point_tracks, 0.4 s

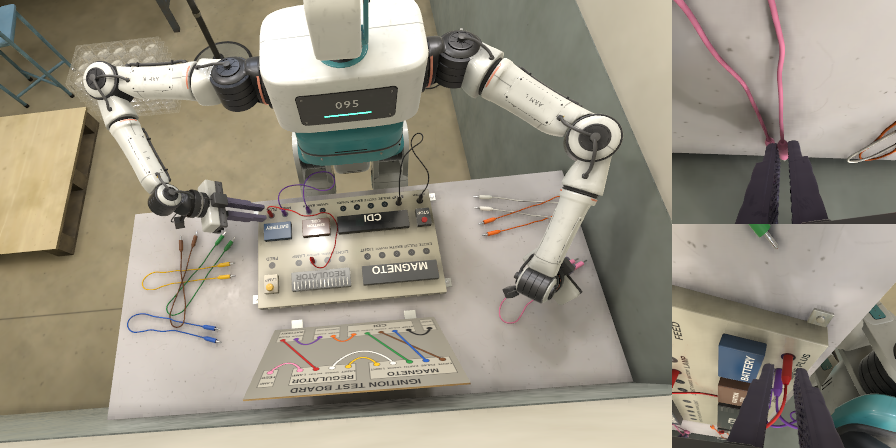R -214 -31 1048, 72 10 69, -23 -90 37, 22. L 593 104 959, 69 -8 72, -47 -80 36, 10. Base. Camera 1017, -9 -36 -93
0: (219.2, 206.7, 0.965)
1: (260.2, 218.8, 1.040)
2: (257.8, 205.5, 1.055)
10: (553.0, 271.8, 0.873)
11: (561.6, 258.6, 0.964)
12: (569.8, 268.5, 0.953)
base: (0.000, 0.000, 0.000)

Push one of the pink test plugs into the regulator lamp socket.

0: (200.3, 213.2, 0.905)
1: (243.4, 228.2, 0.983)
2: (245.3, 212.5, 0.988)
10: (526.9, 260.2, 0.832)
11: (535.0, 254.5, 0.930)
12: (540.9, 261.1, 0.921)
